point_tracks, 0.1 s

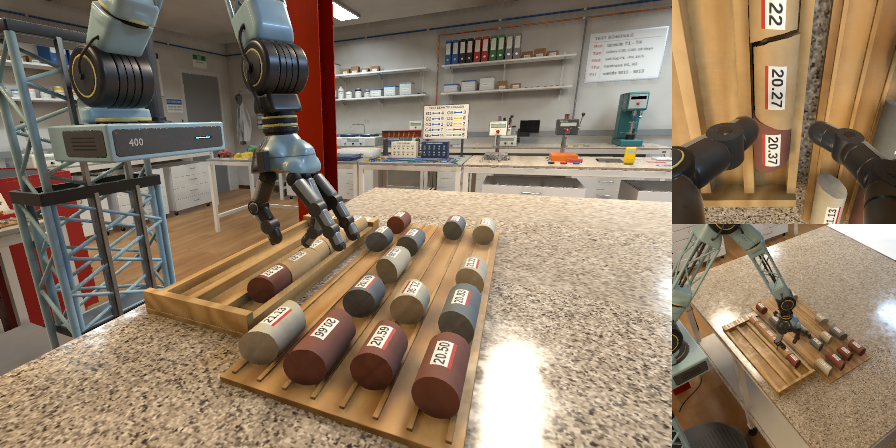R -81 18 666, 6 97 25, 90 5 -43, 42, tips 0 -34 175, 30 107 170, 0 32 178, -30 109 169. Base. Camera 301, -3 -96 -27
0: (283.4, 166.2, 0.636)
1: (275.7, 232.2, 0.679)
2: (304.9, 234.4, 0.652)
3: (0.000, -0.034, 0.175)
4: (0.030, 0.107, 0.170)
5: (0.000, 0.032, 0.178)
6: (-0.030, 0.109, 0.169)
base: (0.000, 0.000, 0.000)

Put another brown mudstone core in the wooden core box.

0: (306.7, 162.3, 0.681)
1: (297.8, 224.5, 0.724)
2: (326.6, 226.3, 0.697)
4: (0.030, 0.121, 0.159)
6: (-0.030, 0.122, 0.159)
